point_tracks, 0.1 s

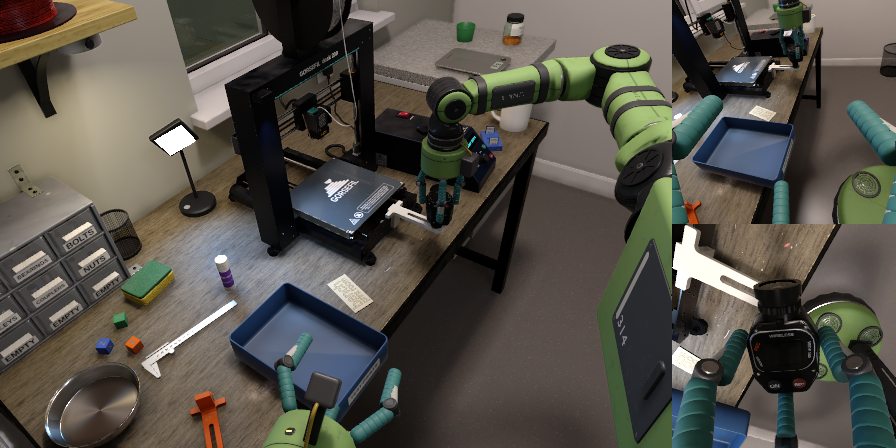R 209 -39 965, 7 75 65, 92 -30 25, 63. L 10 163 524, 31 -44 84, 90 -13 -41, 102. Camera 1511, -7 -75 -65
0: (442.8, 153.5, 0.886)
1: (420.4, 209.9, 0.954)
2: (456.0, 198.0, 0.975)
10: (303.7, 466.3, 0.423)
11: (397.2, 370.9, 0.499)
12: (295.8, 371.6, 0.549)

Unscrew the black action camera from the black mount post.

0: (449.7, 152.4, 0.889)
1: (438.8, 214.4, 0.941)
2: (449.9, 192.0, 0.993)
10: (303.2, 465.9, 0.423)
11: (396.7, 370.6, 0.500)
12: (295.4, 371.5, 0.549)
